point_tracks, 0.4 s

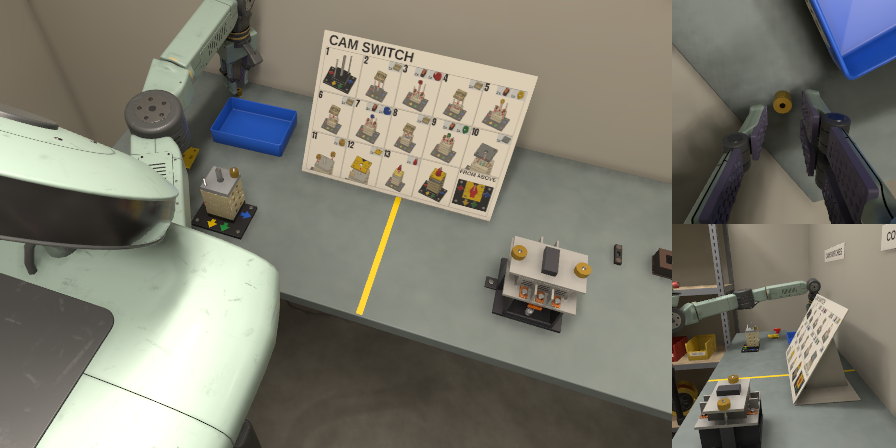R -242 -352 1295, -14 48 87, -74 52 -41, 28. Base. Camera 885, 2 -59 -80
0: (234.9, 41.0, 1.191)
1: (244.0, 75.2, 1.305)
2: (227.9, 83.2, 1.285)
base: (0.000, 0.000, 0.000)

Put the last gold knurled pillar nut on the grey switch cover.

0: (236.4, 46.8, 1.204)
1: (245.4, 80.2, 1.318)
2: (229.4, 88.1, 1.298)
